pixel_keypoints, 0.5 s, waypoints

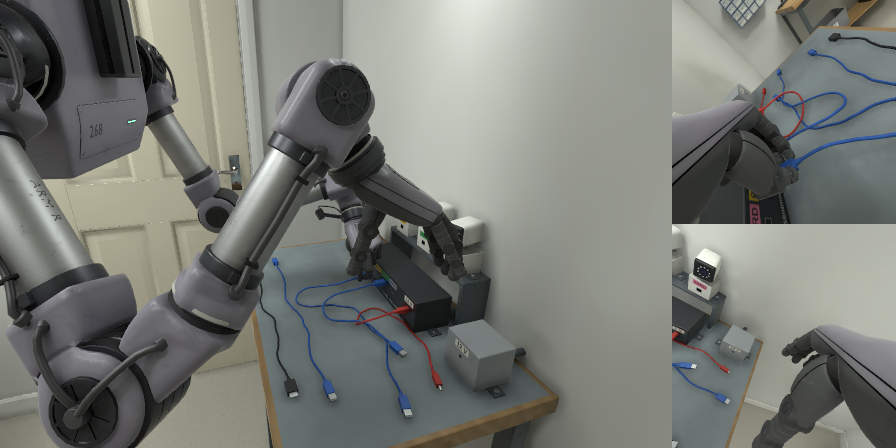R 81 52 459, 0 93 37, 99 -4 11, 96, tips 15 -12 123, 26 105 124, 5 106 125, -16 106 122, -40 102 103. L 62 128 917, 10 93 35, -30 -31 90, 9, tips 16 -33 124, 21 -56 126, 5 -57 125, -12 -43 55, -28 -40 51. Base. Camera 514, 0 -93 -37

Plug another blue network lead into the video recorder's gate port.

R569421500517562500605555500 L523508502524570498526576506t506464483i498523489m500516491r500501501l500500500 B500500500
